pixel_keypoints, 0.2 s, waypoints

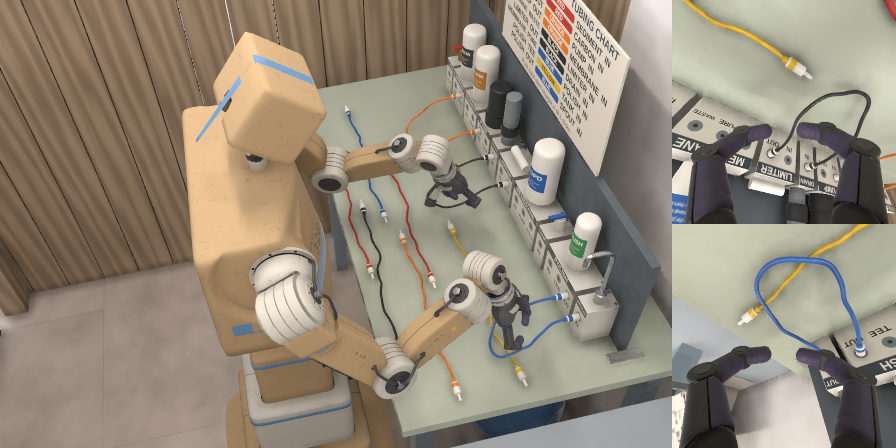R 403 233 1547, 48 61 62, 38 -79 48, 25, tips 0 -22 130, 0 20 131. L 320 -57 1818, 43 43 79, -71 -37 59, 25, tips 0 21 130, 0 -21 131. Base. Camera 1428, -7 -67 -74

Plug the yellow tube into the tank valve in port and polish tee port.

R667620506680686501691659500t500500500i500500500 L612441499613468503632474504t500500500i500500500 B500499500
